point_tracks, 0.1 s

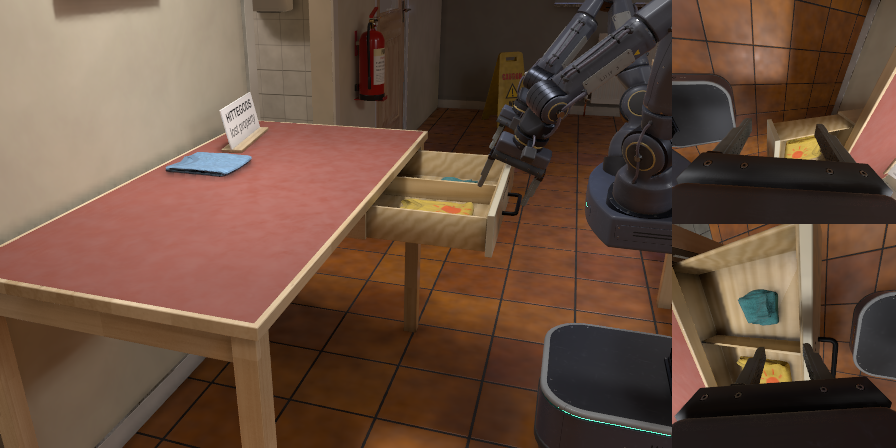R 502 -226 1907, -34 81 48, 88 46 -15, 53. L 368 -74 1388, -24 75 62, -89 -42 17, 90. Base. Camera 1364, -2 -92 -38
0: (520.7, 112.7, 1.849)
1: (490.4, 142.8, 1.912)
2: (512.5, 153.5, 1.901)
10: (525.7, 143.9, 1.314)
11: (479.3, 178.8, 1.397)
12: (526.3, 199.5, 1.379)
base: (0.000, 0.000, 0.000)

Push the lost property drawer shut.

0: (531.2, 116.0, 1.818)
1: (499.4, 145.7, 1.881)
2: (520.9, 156.9, 1.872)
10: (525.6, 143.9, 1.314)
11: (479.2, 178.8, 1.398)
12: (526.2, 199.5, 1.379)
